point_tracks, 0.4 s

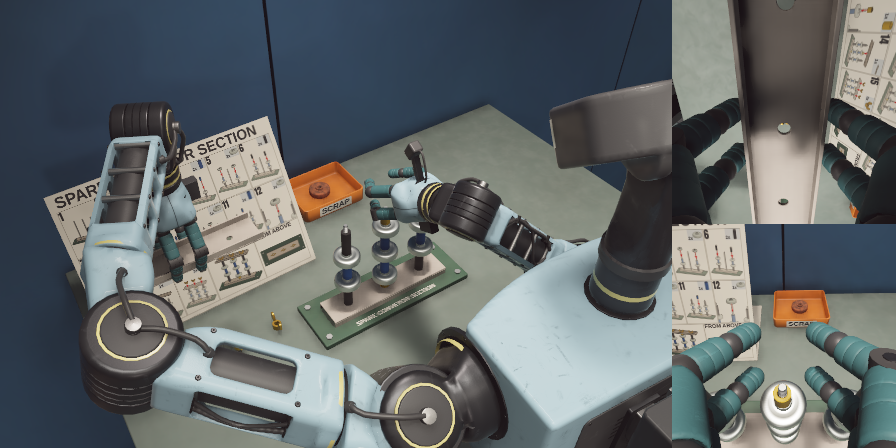R 82 -57 1067, -45 -19 87, 85 -37 36, 29, tips 19 -23 131, 19 23 131, -19 23 131, -19 -23 131. L -228 45 944, 4 74 68, -53 -56 64, 50, tips 19 33 131, 19 -33 131, -19 -33 131, -19 33 131. Base. Camera 941, -4 -73 -68
0: (426.4, 199.5, 0.962)
1: (372.2, 193.5, 1.058)
2: (396.9, 183.0, 1.076)
3: (0.019, -0.023, 0.131)
4: (0.019, 0.023, 0.131)
5: (-0.019, 0.023, 0.131)
6: (-0.019, -0.023, 0.131)
10: (160.9, 191.0, 0.863)
11: (170.3, 240.4, 0.967)
12: (188.2, 268.4, 0.922)
13: (0.019, 0.033, 0.131)
14: (0.019, -0.033, 0.131)
15: (-0.019, -0.033, 0.131)
16: (-0.019, 0.033, 0.131)
base: (0.000, 0.000, 0.000)

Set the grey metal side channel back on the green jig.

0: (456.7, 167.6, 0.980)
1: (400.8, 164.7, 1.076)
2: (424.6, 154.9, 1.094)
4: (0.019, 0.022, 0.131)
10: (180.9, 184.5, 0.871)
11: (189.8, 237.0, 0.970)
12: (204.5, 258.8, 0.934)
13: (0.019, 0.014, 0.127)
14: (0.018, -0.002, 0.121)
15: (-0.020, -0.003, 0.122)
16: (-0.020, 0.003, 0.122)
